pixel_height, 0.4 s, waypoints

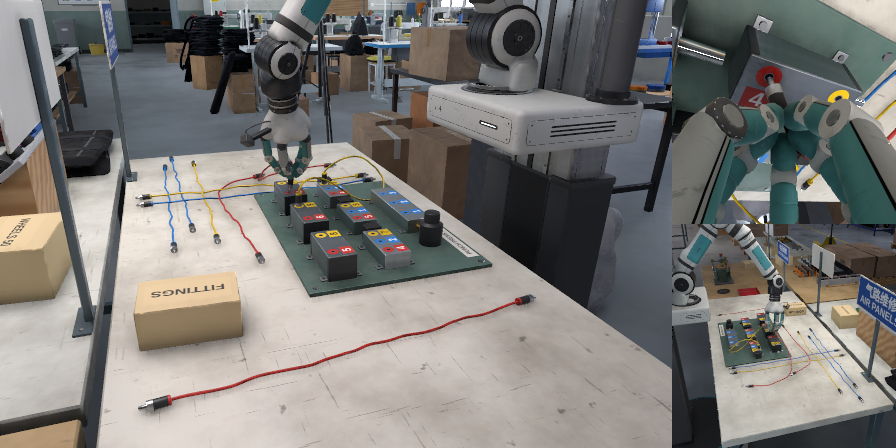R -97 332 1092, 4 95 30, 15 -31 94, 6, tips 0 -12 147, 12 -4 147, 7 9 147, -6 9 147, -11 -4 147. Base. Camera 437, 0 39 92, 100 0 0

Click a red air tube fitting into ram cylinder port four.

R290172098500500500494t500501500i498501499m489497495r509496496l502501499 B500500500
